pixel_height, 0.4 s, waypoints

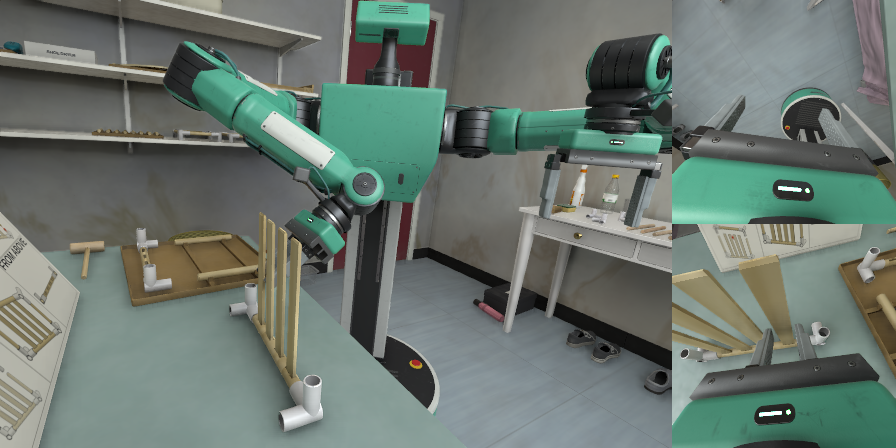R -92 227 529, -68 64 -36, -47 0 88, 32. L 390 91 520, 0 100 0, -98 0 18, 110. Base. Camera 327, 2 25 97, 100 -7 0

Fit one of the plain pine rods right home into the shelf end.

R284262113505500492500 L588213236500500500500 B500500500
